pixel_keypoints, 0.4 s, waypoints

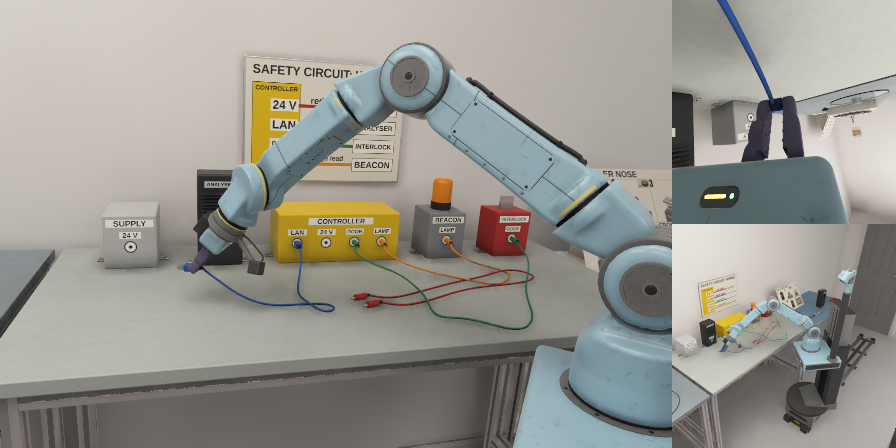R -258 76 966, -63 72 28, -16 23 -96, 14. Base. Camera 1230, 6 -97 -25

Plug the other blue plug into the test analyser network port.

R399471529378532551368536565 B500500500
